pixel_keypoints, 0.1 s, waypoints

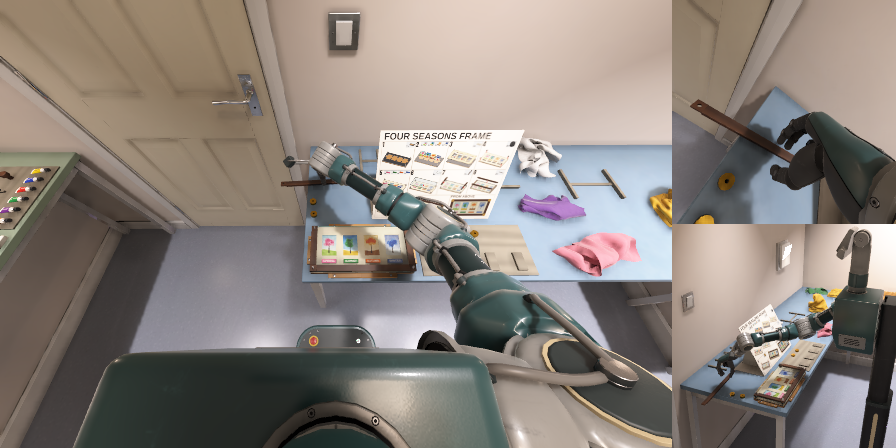R -43 -169 804, 0 46 89, -2 -89 46, 32, tips 15 23 125, 24 70 125, 6 70 125, -10 40 66, -21 39 60. Base. Head 0 62. Camera 1495, 0 -47 -88

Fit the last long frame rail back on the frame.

R480382519484426521484413513t500499500i500500500m500501499r500500500l500500500 B500499500 E498499
